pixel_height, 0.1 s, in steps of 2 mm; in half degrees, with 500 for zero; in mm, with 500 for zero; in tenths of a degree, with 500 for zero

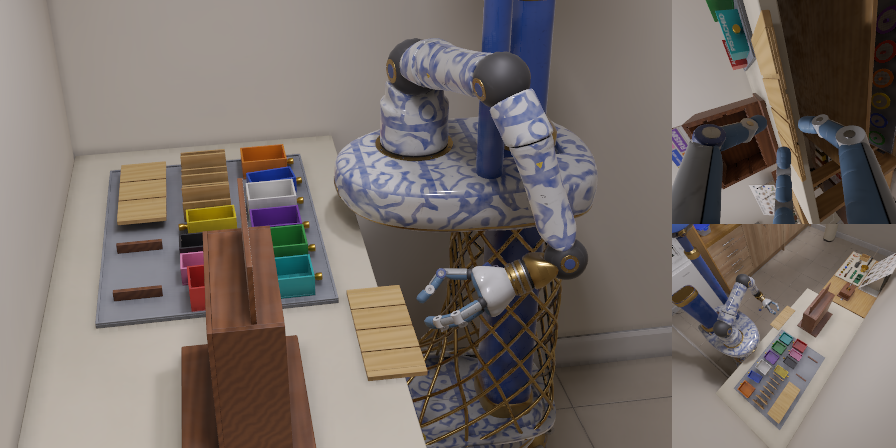R 139 1042 1474, -92 38 -9, 34 69 -64, 41, tips 0 -31 146, 24 14 147, -23 13 146. Base. Camera 1871, -1 50 86, 100 3 0

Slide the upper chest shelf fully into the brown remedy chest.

R437318408530489521495t500503500i497498499m503499499 B500500500
